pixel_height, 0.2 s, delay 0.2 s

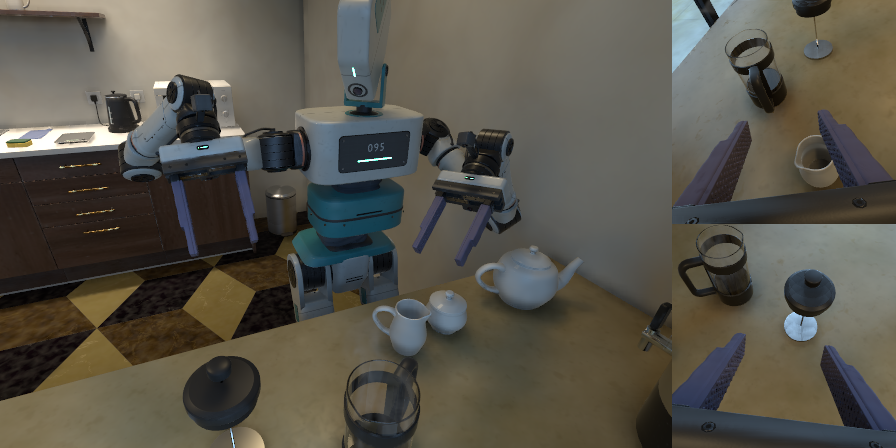R -173 291 492, 28 76 -59, -93 6 -37, 81. L 193 340 553, -50 59 -64, -73 12 67, 72. Camera 571, 1 46 89, 100 -2 0

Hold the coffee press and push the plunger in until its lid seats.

R215287261512507509489 L429301186516489498486
